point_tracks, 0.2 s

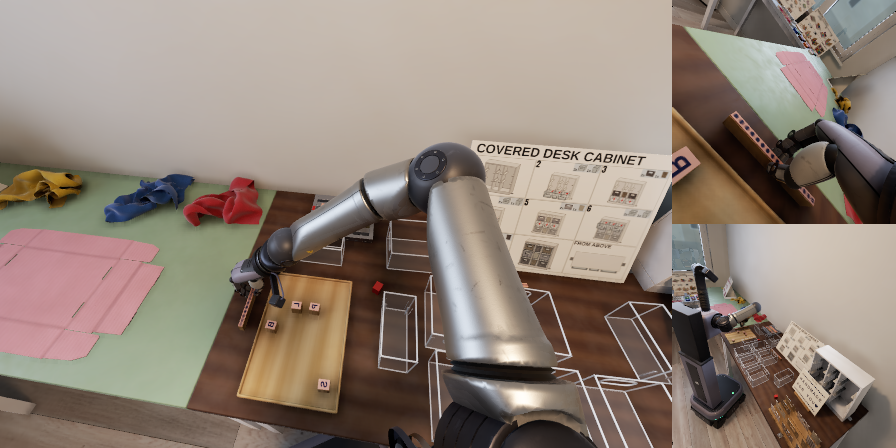R -194 155 640, -4 65 76, -99 -12 5, 6, tips 13 29 104, 20 47 106, 6 47 105, -8 34 54. Base. Head -20 49. Camera 611, 0 -65 -76
0: (238.6, 261.8, 0.550)
1: (255.8, 291.4, 0.640)
2: (244.9, 289.9, 0.641)
3: (0.013, 0.029, 0.104)
4: (0.020, 0.047, 0.106)
5: (0.006, 0.047, 0.105)
6: (-0.008, 0.034, 0.054)
base: (0.000, 0.000, 0.000)
head: (-0.349, 0.856)

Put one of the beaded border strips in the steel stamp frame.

0: (236.9, 259.1, 0.542)
1: (253.4, 289.2, 0.632)
2: (244.7, 288.0, 0.633)
3: (0.015, 0.042, 0.100)
4: (0.019, 0.040, 0.103)
5: (0.005, 0.041, 0.102)
6: (-0.008, 0.034, 0.052)
head: (-0.346, 0.855)
